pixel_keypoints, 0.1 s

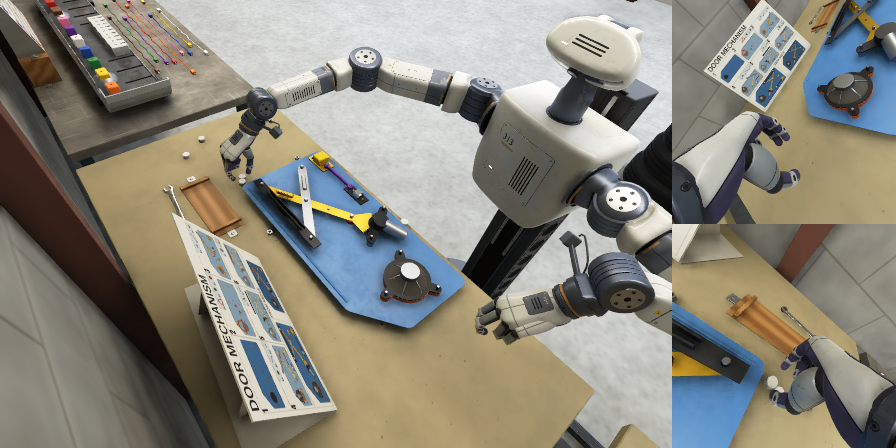R -289 -152 1118, -6 64 77, -79 45 -43, 22, tips 15 21 125, 15 72 126, 6 43 74, -10 41 66, -21 39 60. L 318 198 722, -6 63 77, 100 2 6, 47, tips 15 -16 124, 24 -78 125, 6 -78 125, -10 -41 66, -21 -39 60. Base. Camera 826, 6 -63 -77

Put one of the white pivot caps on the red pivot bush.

R398376500411419502397429498t500500500i500500500m500500499r500500499l500500500 L689606500676650500646650500t500500500i500500500m500500500r500500500l500500500
